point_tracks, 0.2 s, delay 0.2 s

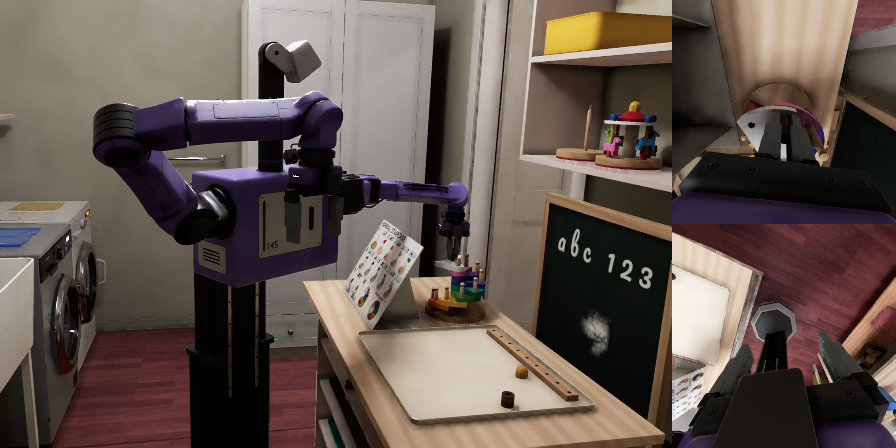R -40 15 1127, -3 98 21, -69 13 -71, 94. L 402 110 2091, -1 98 21, 100 0 3, 14. Base. Camera 1505, 3 -98 -21
0: (314.8, 166.4, 1.102)
1: (334.7, 226.9, 1.168)
2: (290.4, 235.4, 1.087)
10: (453.6, 220.7, 2.067)
11: (456.9, 254.9, 2.092)
12: (447.1, 254.9, 2.091)
base: (0.000, 0.000, 0.000)

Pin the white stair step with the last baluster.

0: (316.3, 166.0, 1.104)
1: (336.0, 226.6, 1.169)
2: (291.8, 234.9, 1.088)
10: (454.0, 221.0, 2.068)
11: (458.9, 255.2, 2.093)
12: (445.6, 255.2, 2.091)
base: (0.000, 0.000, -0.001)
